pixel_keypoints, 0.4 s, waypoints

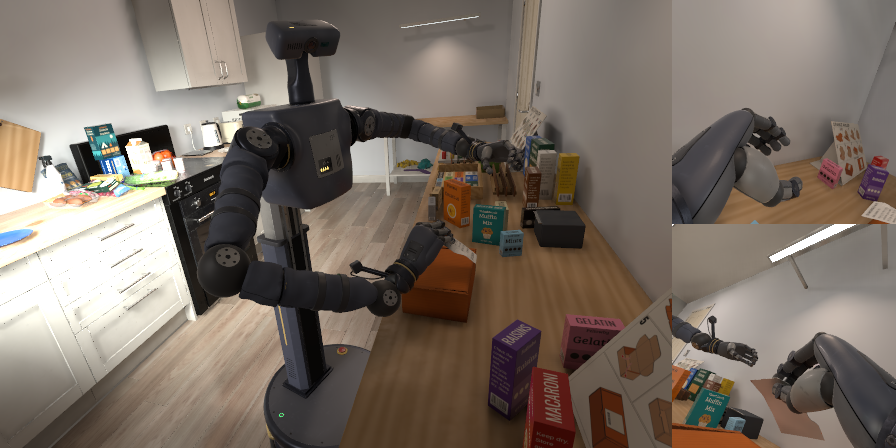R 237 26 855, 70 -10 71, 17 -94 -31, 0, tips 16 41 124, 21 54 126, 4 52 125, -13 47 121, -27 50 110. L 460 -163 1027, -22 70 -67, -72 35 60, 44, tips 15 -17 124, 21 -76 125, 4 -76 125, -12 -77 121, -27 -79 109. Base. Camera 1401, -10 -92 -38

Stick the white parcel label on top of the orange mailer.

R560530502586525507588514507t501504499i500497499m500500499r500500500l500500500 L659376500650420503676403498t500500500i500501500m500500500r500499500l500500500 B500500500
